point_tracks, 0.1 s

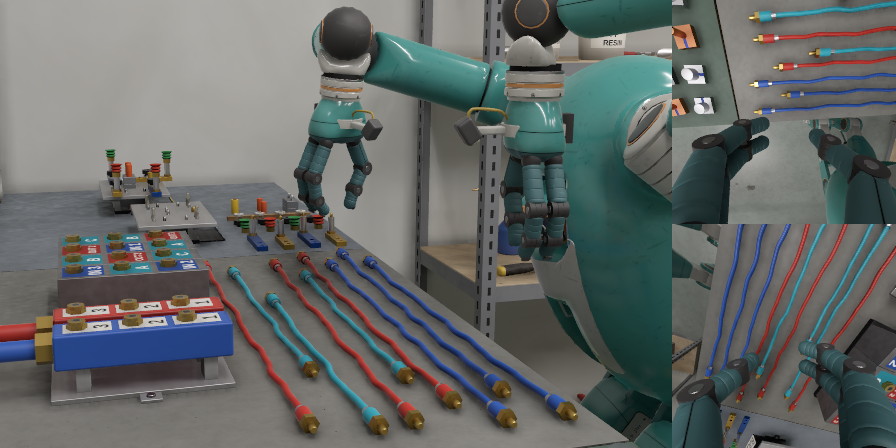R -6 -33 1324, -9 96 27, -74 12 -67, 43, tips 0 -36 146, 12 24 147, -12 24 147. L 203 16 985, 0 98 20, -16 -20 97, 43, tips 0 36 146, 12 -24 147, -12 -24 147. Base. Camera 395, 0 -98 -20
0: (337.8, 116.3, 1.291)
1: (346.8, 197.7, 1.345)
2: (313.8, 202.4, 1.303)
3: (0.000, -0.036, 0.146)
4: (0.012, 0.024, 0.147)
5: (-0.012, 0.024, 0.147)
10: (531.8, 124.5, 0.960)
11: (516.5, 231.9, 1.015)
12: (538.0, 244.8, 0.954)
13: (0.000, 0.036, 0.146)
14: (0.012, -0.024, 0.147)
15: (-0.012, -0.024, 0.147)
base: (0.000, 0.000, 0.000)

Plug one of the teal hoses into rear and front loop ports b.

0: (320.1, 132.0, 1.292)
1: (326.9, 213.3, 1.341)
2: (297.2, 215.9, 1.313)
3: (0.000, -0.024, 0.146)
4: (0.012, 0.021, 0.147)
5: (-0.012, 0.021, 0.147)
10: (531.7, 124.6, 0.960)
11: (518.8, 233.5, 1.008)
12: (535.3, 243.5, 0.961)
13: (0.000, 0.023, 0.146)
14: (0.012, -0.021, 0.147)
15: (-0.012, -0.021, 0.147)
